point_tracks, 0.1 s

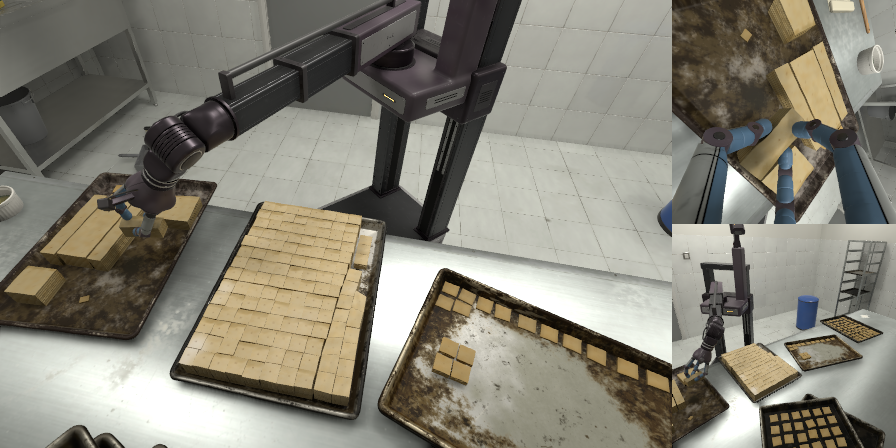R -414 -9 743, -60 50 62, -29 -86 41, 29, tips 0 -25 147, 16 10 145, -20 14 146. Camera 647, 2 -69 -72
0: (153.0, 186.5, 0.668)
1: (137.3, 229.2, 0.733)
2: (135.9, 208.8, 0.753)
3: (0.000, -0.025, 0.147)
4: (0.016, 0.010, 0.145)
5: (-0.020, 0.014, 0.146)

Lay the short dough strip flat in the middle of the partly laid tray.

0: (158.2, 187.0, 0.666)
1: (141.6, 227.2, 0.733)
2: (140.1, 212.9, 0.747)
3: (0.000, -0.021, 0.146)
5: (-0.016, 0.009, 0.145)
